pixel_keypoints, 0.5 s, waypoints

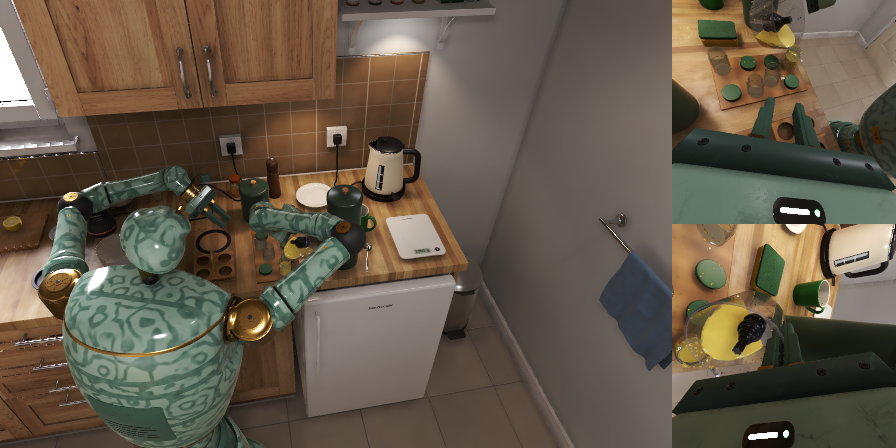R -109 10 1567, 49 13 86, 48 -87 -14, 3. L -368 -10 1578, 72 65 24, -29 60 -75, 27. Base. Camera 1215, 2 -74 -67

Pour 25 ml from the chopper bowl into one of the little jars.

R444495500465506499467500500 L359458500 B500500500
